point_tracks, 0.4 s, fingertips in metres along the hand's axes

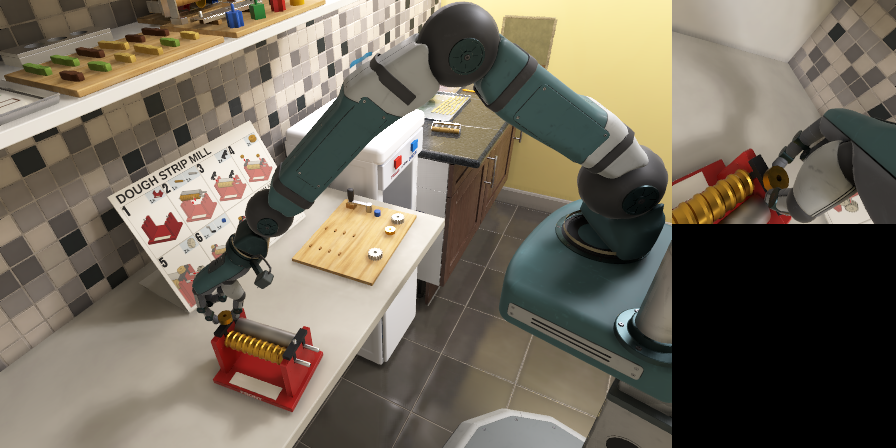R -202 166 813, 7 81 58, -100 6 4, 8, tips 11 31 123, 19 63 125, 6 44 63. Base. Camera 1585, -8 -80 -59
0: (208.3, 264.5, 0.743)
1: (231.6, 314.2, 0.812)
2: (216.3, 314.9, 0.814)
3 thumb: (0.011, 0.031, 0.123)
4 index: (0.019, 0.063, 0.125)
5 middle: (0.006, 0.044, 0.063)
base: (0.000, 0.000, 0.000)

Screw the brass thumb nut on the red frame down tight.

0: (219.2, 255.0, 0.769)
1: (229.9, 315.1, 0.812)
2: (220.4, 312.9, 0.818)
3 thumb: (0.022, 0.054, 0.115)
4 index: (0.019, 0.041, 0.116)
